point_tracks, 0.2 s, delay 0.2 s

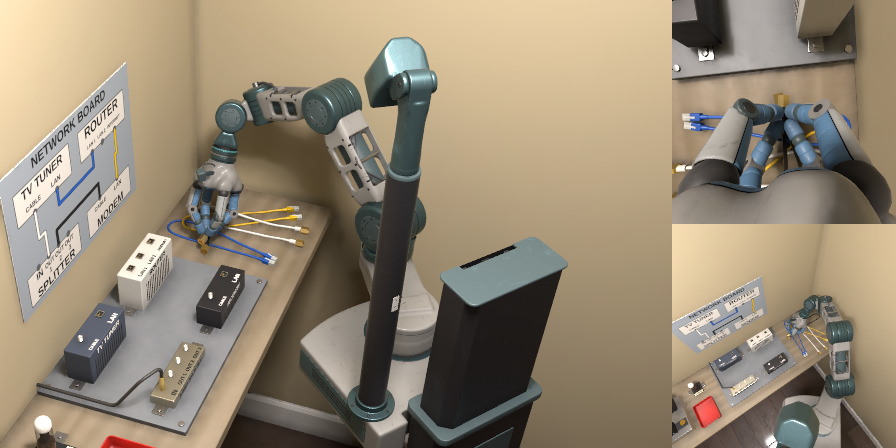R -291 8 2038, -23 95 22, -44 -31 85, 8, tips 0 -14 157, 15 0 158, 0 13 156, -13 0 156. Base. Camera 1312, 7 -79 -61
0: (218.0, 175.9, 2.011)
1: (209.3, 228.2, 2.027)
2: (205.4, 224.4, 2.050)
3: (0.000, -0.014, 0.157)
4: (0.015, 0.000, 0.158)
5: (0.000, 0.013, 0.156)
6: (-0.013, 0.000, 0.156)
base: (0.000, 0.000, 0.000)

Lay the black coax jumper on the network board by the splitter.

0: (217.8, 173.1, 2.007)
1: (208.7, 225.1, 2.025)
2: (205.9, 222.4, 2.042)
4: (0.014, 0.000, 0.157)
5: (0.000, 0.001, 0.149)
6: (-0.001, 0.000, 0.149)
